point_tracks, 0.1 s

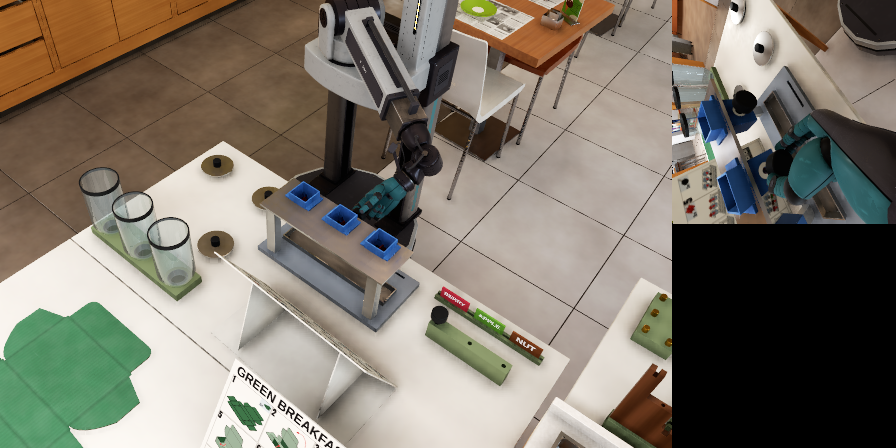R 57 -28 1595, -61 56 -56, -46 33 83, 31, tips 14 21 122, 24 65 123, 6 69 123, -8 28 64, -17 31 56. Base. Camera 2067, 6 -68 -73
0: (383.7, 187.5, 1.662)
1: (362.0, 208.7, 1.573)
2: (352.2, 215.5, 1.616)
3: (0.014, 0.021, 0.122)
4: (0.024, 0.065, 0.123)
5: (0.006, 0.069, 0.123)
6: (-0.008, 0.028, 0.064)
7: (-0.017, 0.031, 0.056)
base: (0.000, 0.000, 0.000)

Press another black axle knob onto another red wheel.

0: (383.9, 187.1, 1.661)
1: (361.4, 210.4, 1.580)
2: (353.1, 213.3, 1.609)
3: (0.014, 0.033, 0.120)
4: (0.023, 0.060, 0.122)
5: (0.006, 0.061, 0.121)
6: (-0.008, 0.029, 0.063)
7: (-0.017, 0.031, 0.057)
